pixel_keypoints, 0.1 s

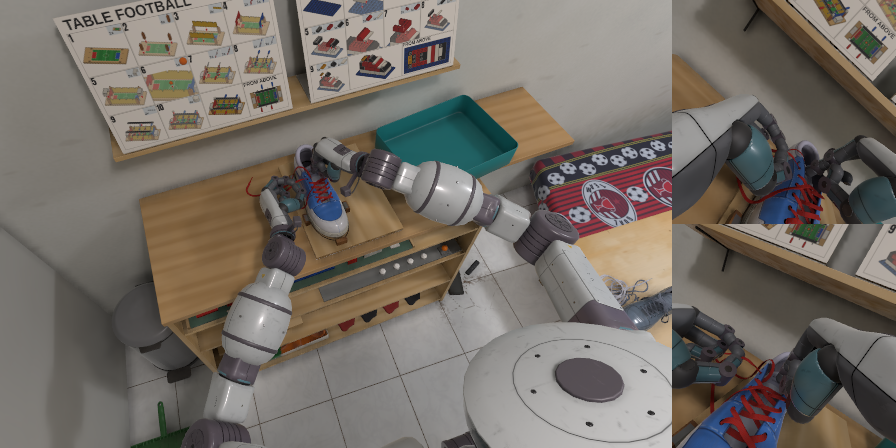R -57 -159 1219, -40 28 87, -54 -84 2, 0, tips 29 55 100, 26 60 154, 8 54 93. L -116 -114 1193, 48 -57 66, 85 48 -21, 0, tips 24 -49 133, 29 -63 135, 9 -56 78. Base. Camera 1826, 0 -54 -84

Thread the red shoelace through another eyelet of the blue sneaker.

R496391502481421502478413502t500501500i500500500m500501499 L436477507462441503457436503t501491495i501510494m500500500 B500500500
